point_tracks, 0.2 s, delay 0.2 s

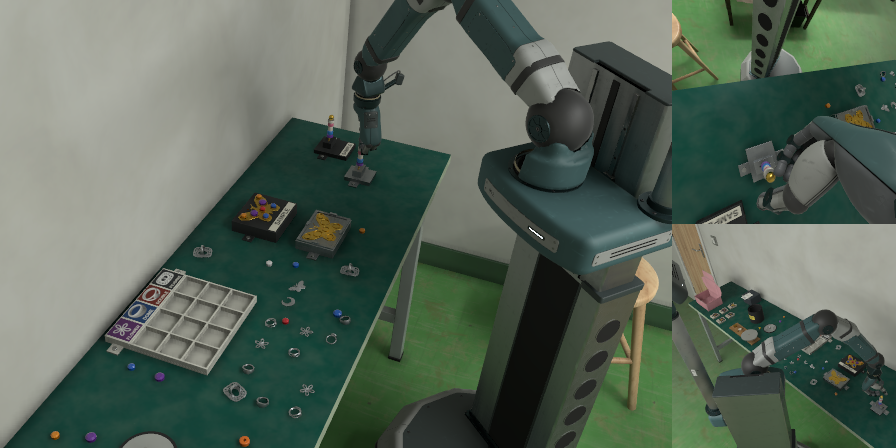R 72 -202 1889, -17 27 95, 12 96 -25, 16, tips 15 6 124, 19 36 109, 5 39 108. Base. Camera 1083, 6 -80 -60
0: (374.3, 123.8, 1.776)
1: (362.8, 136.0, 1.894)
2: (364.7, 149.4, 1.885)
3: (0.015, 0.006, 0.124)
4: (0.019, 0.036, 0.109)
5: (0.005, 0.039, 0.108)
base: (0.000, 0.000, 0.000)

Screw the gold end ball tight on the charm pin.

0: (377.9, 126.2, 1.783)
1: (362.5, 138.6, 1.899)
2: (365.7, 151.8, 1.891)
5: (0.005, 0.038, 0.107)
